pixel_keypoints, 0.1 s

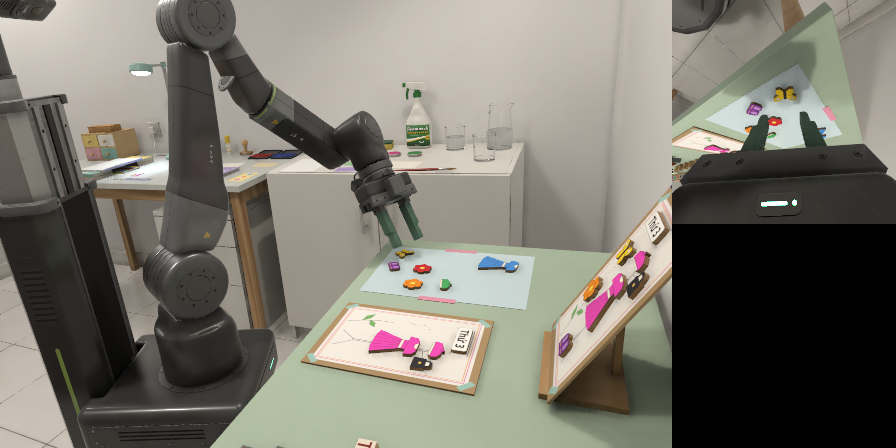R 135 26 942, 40 91 -13, 80 -28 53, 44. Base. Camera 391, -10 -94 -33

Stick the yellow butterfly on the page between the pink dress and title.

R544448511557539512581523511
